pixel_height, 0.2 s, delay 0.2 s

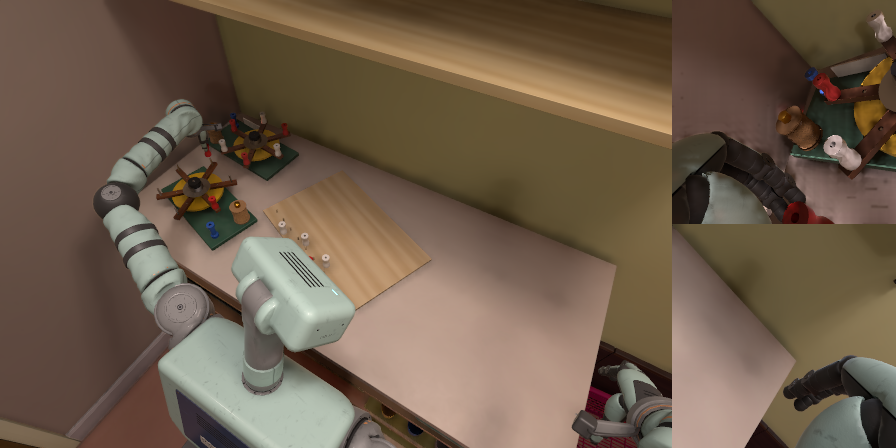R 359 587 127, 0 100 0, 53 0 84, 81, tips 13 -10 103, 18 89 104, 3 90 105. L -434 777 924, 0 100 0, 32 0 -95, 14, tips 12 -26 104, 20 -53 106, 6 -52 105. Base. Camera 919, -2 79 61, 100 3 0

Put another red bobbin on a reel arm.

R602403332 L204145140501500497486t501491498i499505498m500503499
